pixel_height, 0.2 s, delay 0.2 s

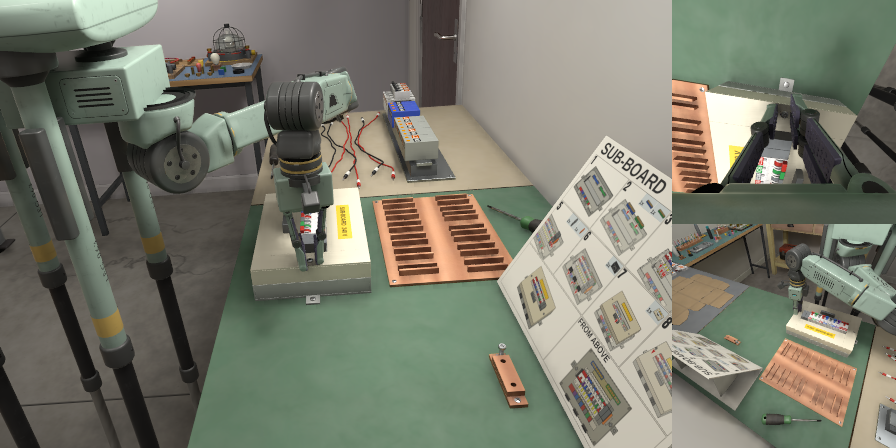R -72 447 748, 0 100 0, -98 0 -20, 16. Base. Camera 527, -3 47 88, 100 6 0

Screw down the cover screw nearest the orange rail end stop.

R311252080500409500500 B500500500
